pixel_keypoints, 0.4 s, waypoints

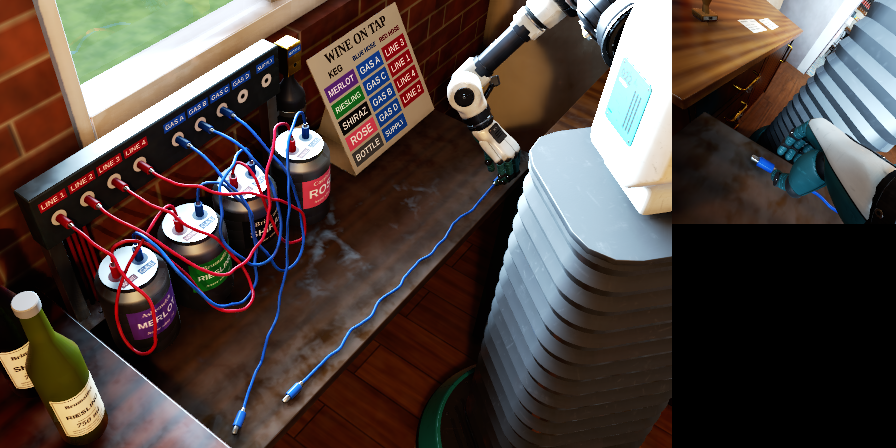R 382 -126 1708, 5 65 76, 78 45 -43, 23, tips 15 28 124, 21 65 125, 4 66 125, -13 66 121, -27 68 109. Base. Camera 1187, 1 -69 -72

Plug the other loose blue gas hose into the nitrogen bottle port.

R666380518653429516666440518t500500500i500500500m500500500r500500500l500500500 B500500500
